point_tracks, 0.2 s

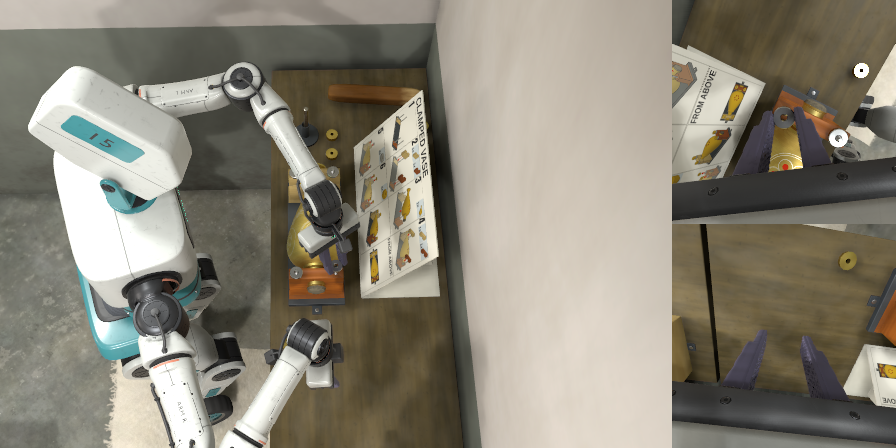R -7 314 1606, 17 40 90, -3 -91 41, 46. L -1 91 1709, 10 55 83, -81 53 -25, 28. Base. Camera 1769, 2 -41 -91
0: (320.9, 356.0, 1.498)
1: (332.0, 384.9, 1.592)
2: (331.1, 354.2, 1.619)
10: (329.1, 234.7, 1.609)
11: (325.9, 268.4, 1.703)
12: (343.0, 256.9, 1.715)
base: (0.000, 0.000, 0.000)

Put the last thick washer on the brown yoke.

0: (320.9, 355.7, 1.498)
1: (332.0, 384.7, 1.592)
2: (331.0, 354.0, 1.619)
10: (329.4, 237.3, 1.613)
11: (331.3, 267.5, 1.710)
12: (338.4, 262.8, 1.716)
